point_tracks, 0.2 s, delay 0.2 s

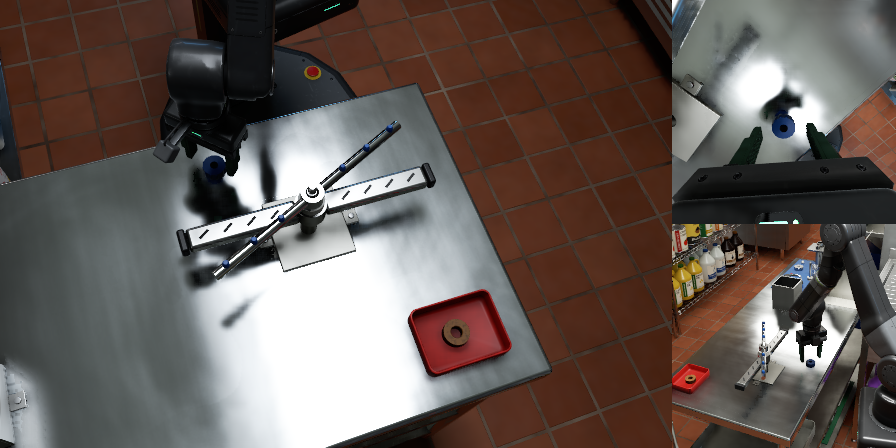R -196 -103 1075, -8 42 91, -91 -41 11, 62. Camera 985, 8 -42 -90
0: (203.6, 115.0, 0.966)
1: (234.1, 168.1, 1.070)
2: (187.9, 147.3, 1.079)

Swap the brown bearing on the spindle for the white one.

0: (204.7, 121.0, 0.981)
1: (234.6, 172.8, 1.085)
2: (189.1, 152.3, 1.094)
